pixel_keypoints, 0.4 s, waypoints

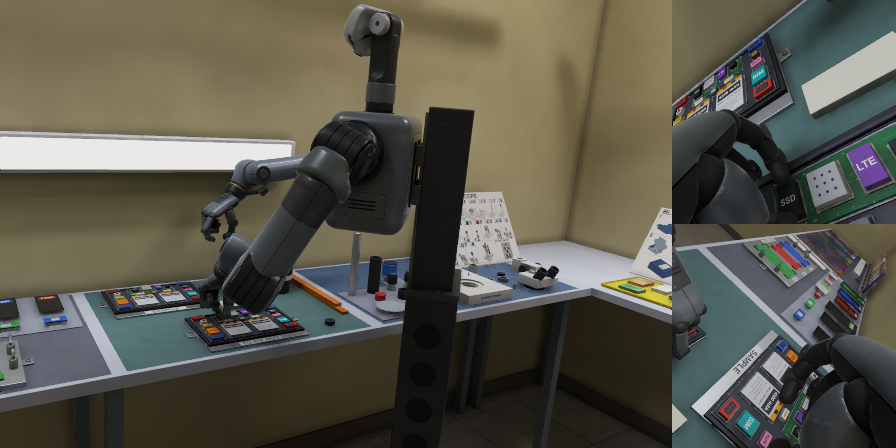R -339 47 1641, -8 97 21, -76 8 -65, 16, tips 17 24 107, 26 69 109, 6 44 74, -13 40 67. L -305 240 1485, -4 99 15, 69 14 -71, 12, tips 17 -26 108, 25 -64 109, 6 -45 63, -14 -43 56. Base. Camera 588, 8 -97 -21

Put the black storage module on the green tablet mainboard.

R383462500389522502375524498t500500500i501500500m500500500r500500500 L383569500387639498378634502t500503500i500497500m500500500r500500500 B500500500
